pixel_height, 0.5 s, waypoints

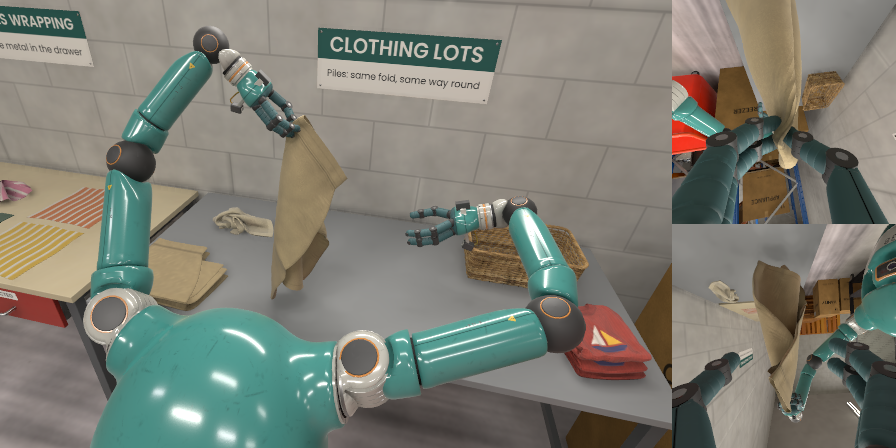R 212 492 812, -93 31 20, -22 -1 -98, 92, tips 0 -55 145, 12 54 146, -12 54 146. L -86 282 882, 72 69 -4, 24 -19 95, 0, tips 0 5 145, 12 -11 147, -12 -12 146. Base. Camera 828, 2 52 85, 100 -4 0

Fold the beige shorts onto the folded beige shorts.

R414225336501500499500t500500500i500500500m500500500 L292125547500500500500t500475484i500522489m500520491 B500500499
